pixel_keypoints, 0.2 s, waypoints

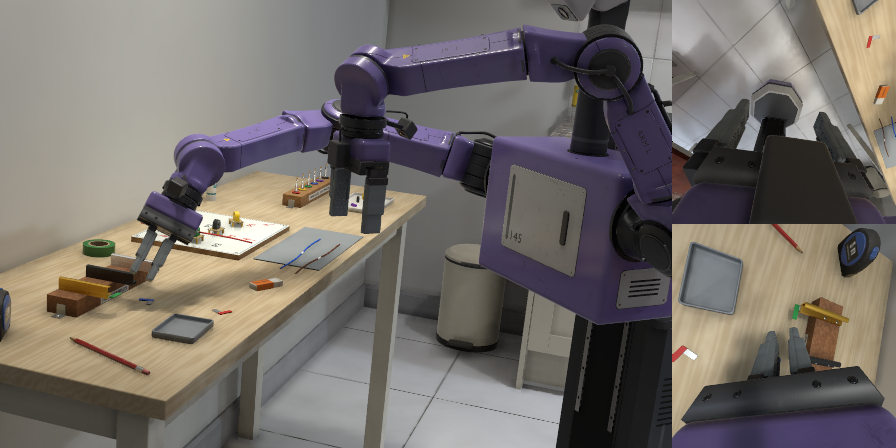R -316 76 1604, -40 88 -26, -87 -45 -20, 18. L 28 -11 1466, -8 97 24, -45 -25 86, 94. Camera 1353, 8 -97 -24

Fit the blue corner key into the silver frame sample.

R353473498327575510308560503 L524370500
